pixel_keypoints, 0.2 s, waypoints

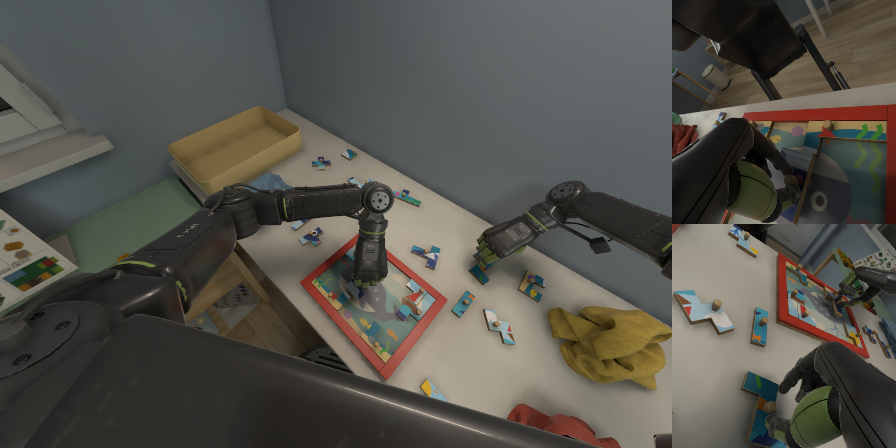R 420 102 616, 0 58 81, -93 29 -21, 14, tips 15 27 124, 15 67 125, 6 43 74, -10 40 66, -21 39 59. L 61 141 582, 0 60 80, 10 -80 59, 2, tips 15 -34 124, 17 -57 126, 7 -44 71, -10 -40 63, -21 -39 57. Base. Camera 606, 0 -59 -81

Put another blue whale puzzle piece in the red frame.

R679519500656550501645558499t500500500i500500500m500500500r500500500l500500500 L527548507523578502522585510t500498500i500502499m500500500r500500500l500500500 B500500500
